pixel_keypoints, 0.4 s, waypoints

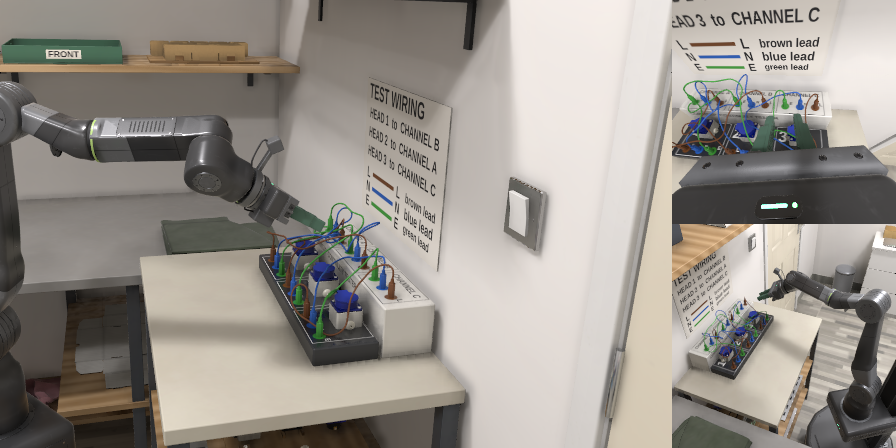R -42 -4 1303, 75 40 52, 44 29 -85, 27. Base. Camera 636, 4 -95 -31

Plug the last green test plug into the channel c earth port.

done
